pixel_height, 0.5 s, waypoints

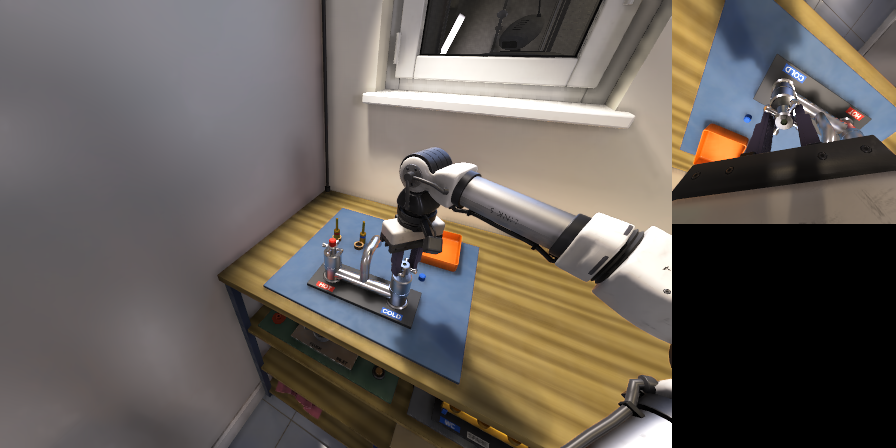R 147 392 392, 0 100 0, -95 0 -30, 30. Base. Camera 525, 0 58 82, 100 0 0

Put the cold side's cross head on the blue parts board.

R406256165500500500470 B500500500
